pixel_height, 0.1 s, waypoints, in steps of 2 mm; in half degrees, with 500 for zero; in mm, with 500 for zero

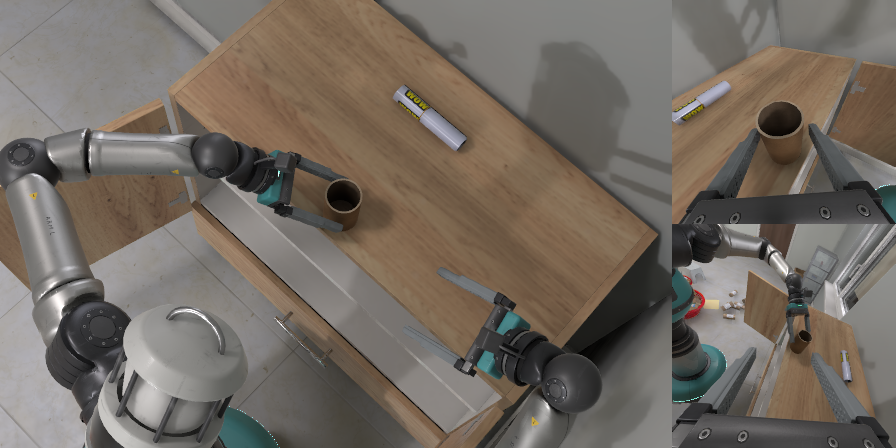R 191 1124 300, -63 54 56, 51 -26 82, 80. L 76 1307 516, 84 54 -10, -12 0 -99, 71. Camera 2166, 5 94 34, 100 -6 0

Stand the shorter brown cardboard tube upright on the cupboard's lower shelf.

R429303521 L343205426500499500497
